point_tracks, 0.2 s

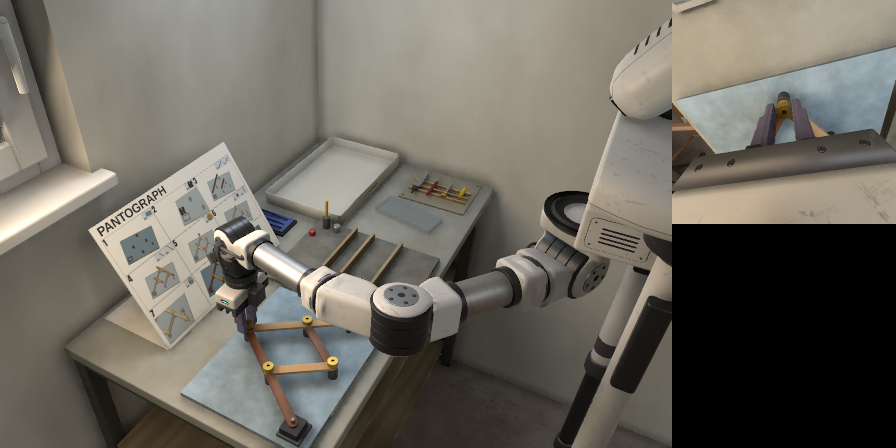R -186 206 1192, 0 81 59, 49 -51 71, 22. Camera 928, 1 -81 -59
0: (240.6, 278.5, 1.122)
1: (239.9, 328.3, 1.177)
2: (252.0, 315.4, 1.207)

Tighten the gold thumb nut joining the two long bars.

0: (240.5, 278.6, 1.122)
1: (238.0, 330.4, 1.173)
2: (253.8, 313.6, 1.212)
